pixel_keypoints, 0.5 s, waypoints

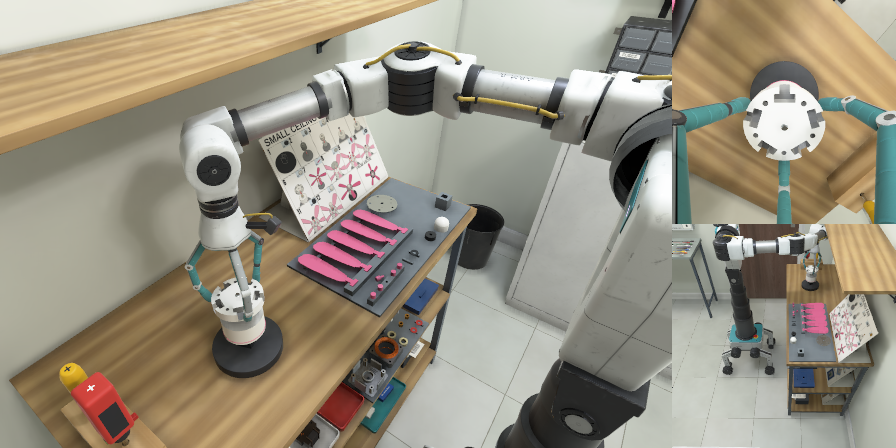R -184 136 783, 0 79 61, -51 53 -68, 90, tips 0 -51 199, 44 27 199, -45 26 199. Base. Camera 1544, 0 -79 -61

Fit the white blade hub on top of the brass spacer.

R394542511419590503386639517t500517498i478487497m522486497
